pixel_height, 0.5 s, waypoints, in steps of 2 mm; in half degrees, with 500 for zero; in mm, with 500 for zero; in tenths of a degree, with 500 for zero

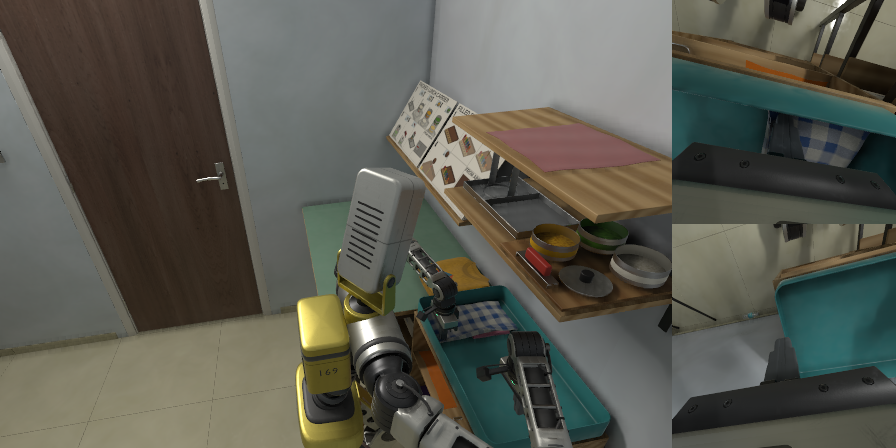R 386 857 533, 13 99 -2, -17 4 98, 0. L 313 1026 907, 7 100 1, -17 0 99, 0. Base. Camera 1826, -3 53 85, 100 5 0

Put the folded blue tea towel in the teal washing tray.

R519407484 L444327417500500501500 B500500500
